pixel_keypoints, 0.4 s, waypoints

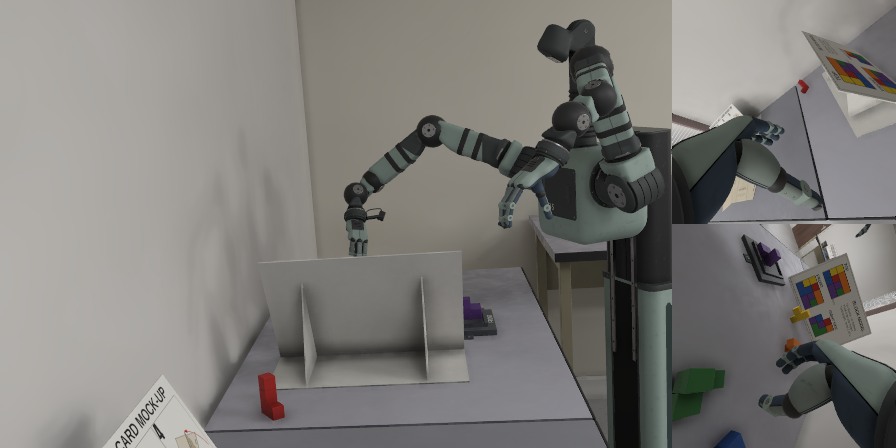R 60 106 2341, -12 98 16, 13 18 -98, 41, tips 13 12 104, 20 66 106, 6 66 105, -8 34 55. L 360 -11 1586, 8 98 19, 94 -14 31, 81, tips 13 10 103, 18 -89 104, 3 -89 105, -11 -90 102. Base. Camera 655, -8 -98 -19

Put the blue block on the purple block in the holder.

R505505530501561535495570533t500500500i500500500m500500500r500500500 L685396500
